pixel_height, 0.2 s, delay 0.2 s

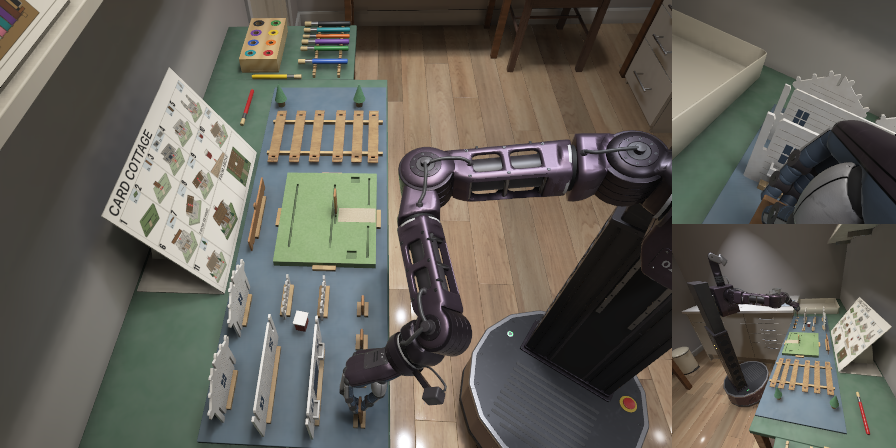R 2 784 228, -14 93 -33, -99 -10 14, 0, tips 13 33 103, 20 43 105, 5 43 105, -8 35 47, -18 35 43. Base. Camera 877, -4 80 60, 100 5 0

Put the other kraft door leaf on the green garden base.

R356379127500499500500t505533480i495483491m498481487r500500500l500500500 B500500500
